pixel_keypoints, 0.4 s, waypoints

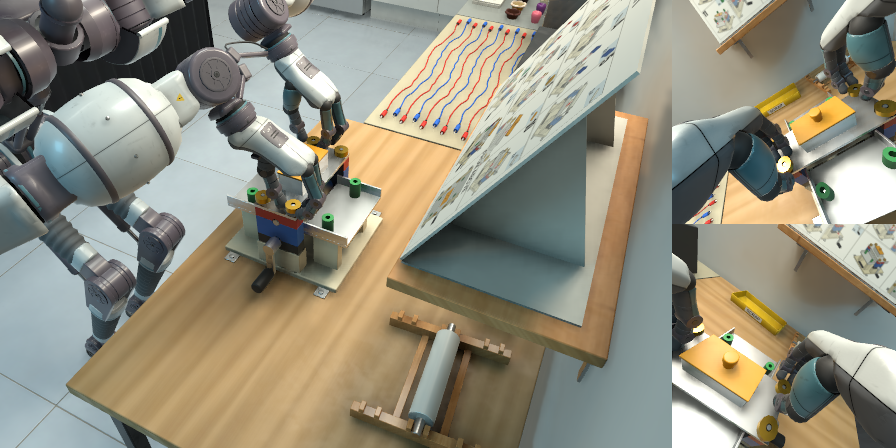R -78 -37 963, 0 72 69, 92 27 -28, 23, tips 23 39 152, 34 83 154, 9 83 154. L -46 -172 1107, -1 72 70, -90 -31 30, 26, tips 20 -35 152, 35 -82 155, 9 -81 153. Base. Camera 1607, 1 -73 -68

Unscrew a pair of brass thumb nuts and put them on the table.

R450380503448455511461477492t499497501i500498500m500495501 L476289502471364505481376498t501495500i499506500m500503502 B500500500
